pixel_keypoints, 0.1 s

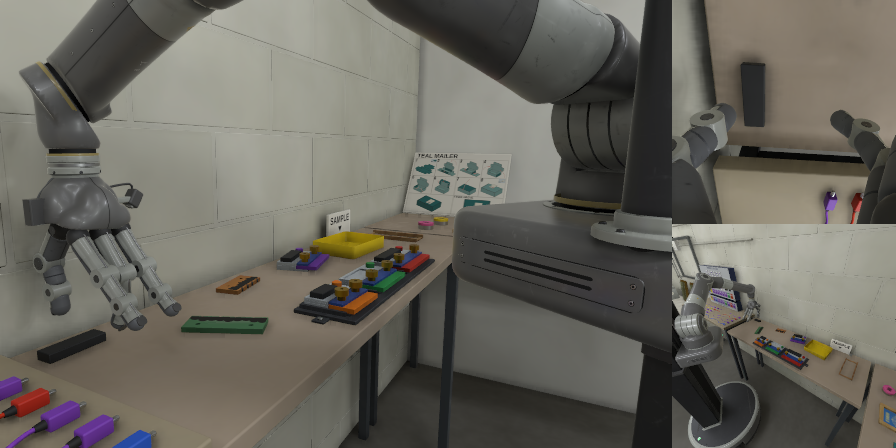R -333 111 609, 0 99 17, 91 7 -42, 94, tips 0 -60 176, 30 119 162, 0 58 178, -30 125 157. Base. Camera 1085, 1 -99 -17

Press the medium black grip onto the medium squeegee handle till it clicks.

R244502503223621504282642501t500500500i500506494m500500500r500499500 B500500500
